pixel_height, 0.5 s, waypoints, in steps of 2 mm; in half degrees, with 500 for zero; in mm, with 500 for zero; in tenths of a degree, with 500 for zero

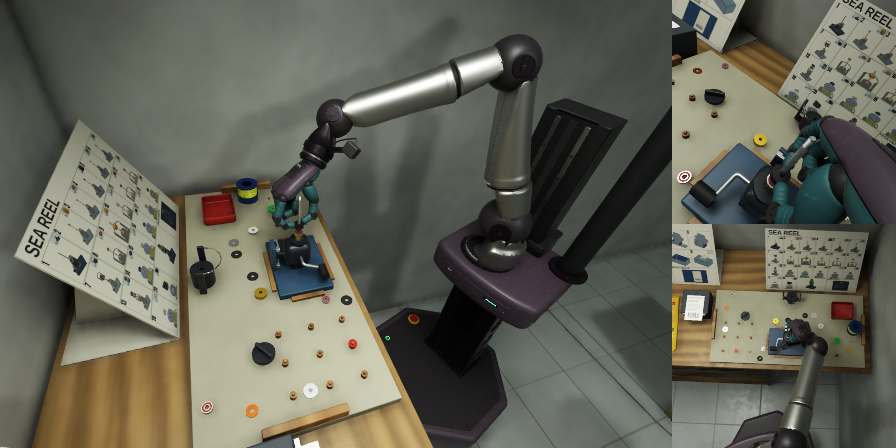R -37 487 562, 13 97 -22, -86 0 -52, 6, tips 18 31 107, 18 60 108, 7 44 68, -10 41 60, -21 40 55. Base. Camera 1484, 6 64 77, 100 -9 0

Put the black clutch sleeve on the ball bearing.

R296230493500500500510t499493500i499508500m500500503r500500502l500500502
